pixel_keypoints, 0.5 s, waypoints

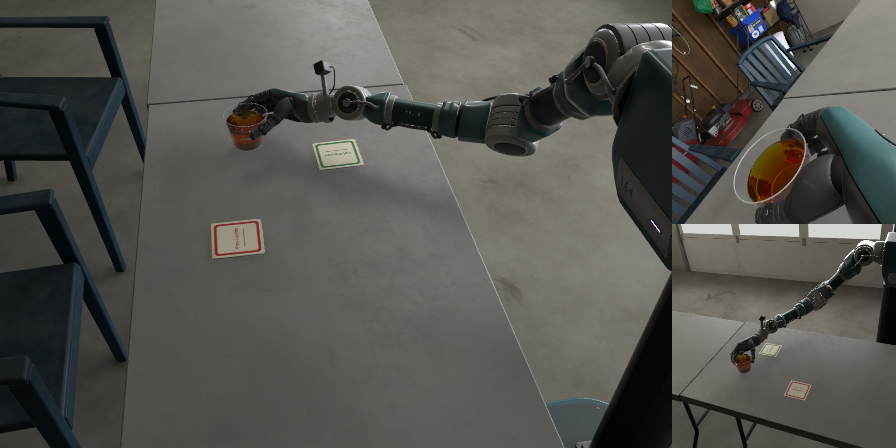R -181 -209 1419, -84 54 -8, -46 -61 65, 71, tips 15 4 126, 20 91 126, 4 89 125, -13 86 122, -28 87 109. Camera 871, 0 -74 -68

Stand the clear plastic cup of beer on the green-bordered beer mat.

R528307483482364491470334486t501517500i500489500m500495499r500500500l500501500
